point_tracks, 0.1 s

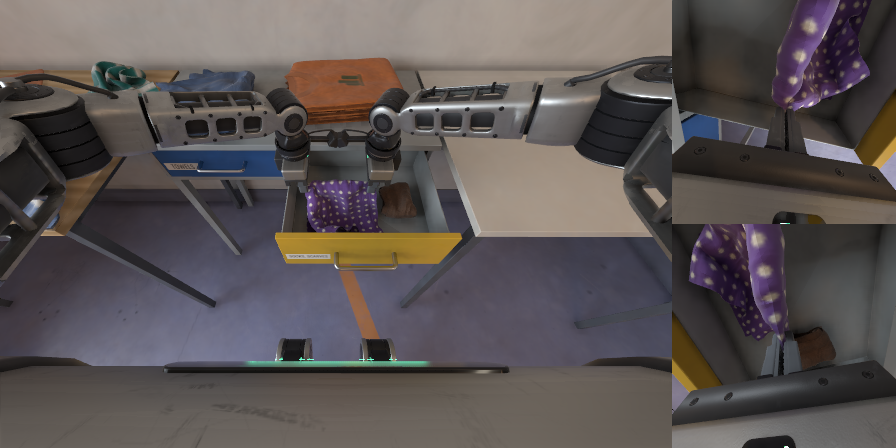R 90 -94 585, -3 47 88, 0 -88 47, 3. L -82 -95 586, 3 47 88, 0 88 -47, 2. Base. Head 0 57. Camera 1216, 0 -54 -84
0: (379.6, 150.1, 0.479)
1: (370.7, 189.4, 0.580)
2: (370.1, 182.1, 0.590)
10: (294.2, 150.0, 0.480)
11: (302.6, 189.0, 0.581)
12: (303.2, 182.1, 0.591)
base: (0.000, 0.000, 0.000)
head: (0.001, 1.001)

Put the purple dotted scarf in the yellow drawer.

0: (378.6, 152.9, 0.496)
1: (369.9, 188.3, 0.600)
2: (369.4, 181.9, 0.609)
10: (295.4, 152.7, 0.498)
11: (303.7, 188.9, 0.601)
12: (304.3, 181.2, 0.611)
